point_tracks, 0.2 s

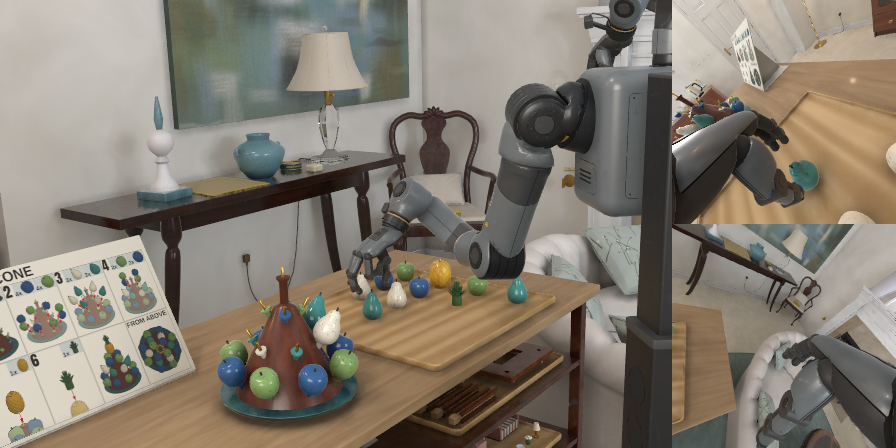R 620 -317 1866, 4 97 23, -4 -22 97, 96, tips 17 -13 122, 29 106 123, 6 107 125, -18 107 121. L 80 138 1839, 3 97 23, 85 -15 51, 62, tips 17 -7 124, 27 -86 125, 6 -86 125, -13 -40 67. Base. Camera 645, -4 -97 -23
0: (601.8, 35.0, 1.839)
1: (609.4, 89.1, 1.810)
2: (591.1, 86.2, 1.923)
3: (0.017, -0.013, 0.122)
4: (0.029, 0.106, 0.123)
5: (0.006, 0.107, 0.125)
6: (-0.018, 0.107, 0.121)
10: (368.4, 232.3, 1.811)
11: (384.1, 279.5, 1.859)
12: (354.7, 286.1, 1.818)
13: (0.017, -0.007, 0.124)
14: (0.027, -0.086, 0.125)
15: (0.006, -0.086, 0.125)
16: (-0.013, -0.040, 0.067)
base: (0.000, 0.000, 0.000)

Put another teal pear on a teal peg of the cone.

0: (601.8, 34.9, 1.839)
1: (609.3, 89.1, 1.809)
2: (591.1, 86.2, 1.922)
10: (368.5, 234.9, 1.812)
11: (383.9, 282.0, 1.860)
12: (355.0, 288.6, 1.819)
13: (0.017, -0.009, 0.124)
14: (0.027, -0.084, 0.125)
15: (0.006, -0.084, 0.125)
